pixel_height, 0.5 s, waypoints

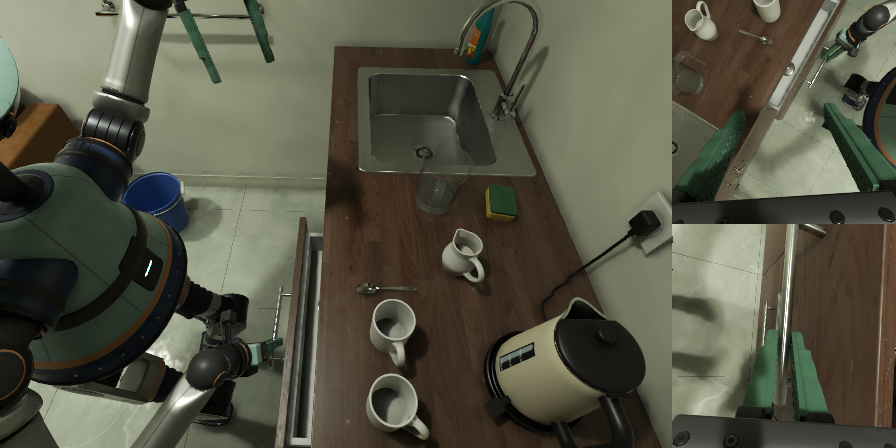R -140 842 252, 35 82 45, 92 -38 -3, 12. L -144 301 519, 28 90 -33, -84 7 -54, 80. Camera 878, 1 81 58, 100 -1 0

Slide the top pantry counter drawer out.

R230340034509498518488 L240063576
